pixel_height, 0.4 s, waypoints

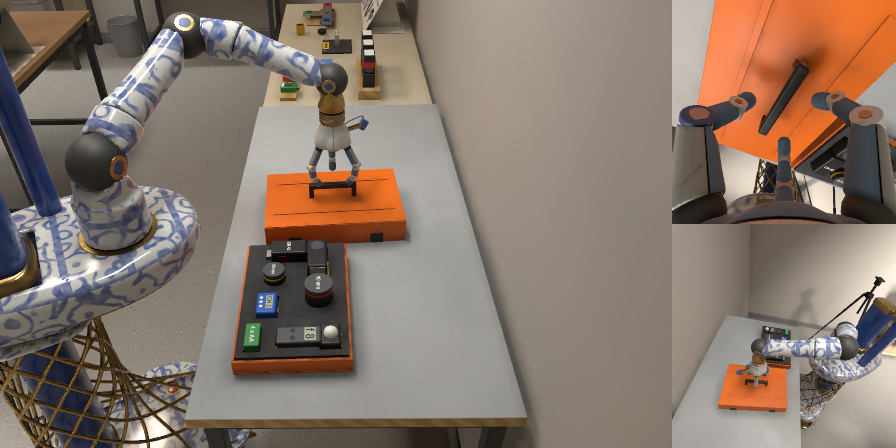R -21 785 1195, 0 100 0, 6 0 -100, 71, tips 0 -44 147, 37 22 146, -38 22 147. Base. Camera 916, -1 62 79, 100 2 0

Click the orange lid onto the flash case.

R332187090500500500468t500518500i486492501m515491500 B500500500
